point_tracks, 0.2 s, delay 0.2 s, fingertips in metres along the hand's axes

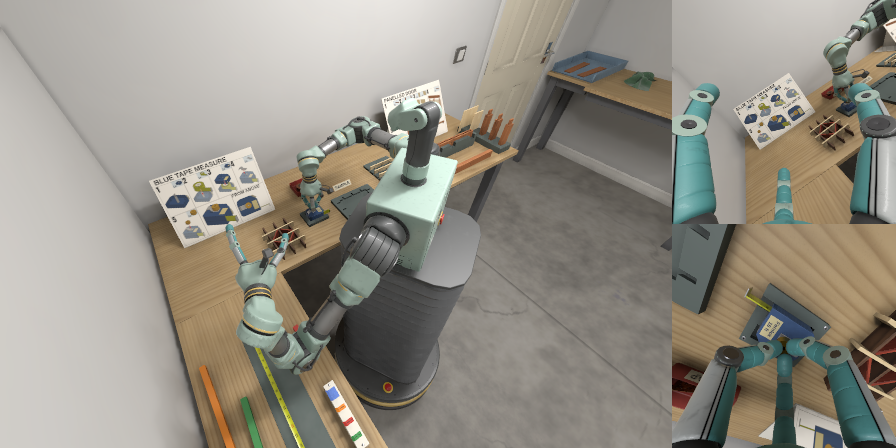R -101 -79 1335, 3 69 73, -81 44 -39, 7, tips 0 -11 145, 11 5 145, -10 7 146. L -215 55 792, -25 -65 72, 97 -23 13, 142, tips 0 82 147, 71 -41 147, -71 -41 147. Base. Camera 979, -3 -69 -73
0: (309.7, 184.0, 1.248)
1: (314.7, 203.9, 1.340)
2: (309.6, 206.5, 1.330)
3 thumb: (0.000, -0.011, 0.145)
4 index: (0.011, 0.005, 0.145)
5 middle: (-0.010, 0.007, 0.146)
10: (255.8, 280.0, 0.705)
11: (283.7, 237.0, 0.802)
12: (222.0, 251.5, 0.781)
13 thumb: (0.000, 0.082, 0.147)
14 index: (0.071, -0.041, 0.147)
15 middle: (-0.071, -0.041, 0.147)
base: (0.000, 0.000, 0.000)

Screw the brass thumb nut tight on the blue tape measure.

0: (309.8, 184.0, 1.248)
1: (314.5, 203.8, 1.341)
2: (310.1, 206.6, 1.330)
3 thumb: (0.000, -0.014, 0.146)
4 index: (0.011, 0.007, 0.145)
5 middle: (-0.010, 0.006, 0.146)
10: (255.8, 280.0, 0.705)
11: (283.7, 237.0, 0.802)
12: (222.0, 251.4, 0.782)
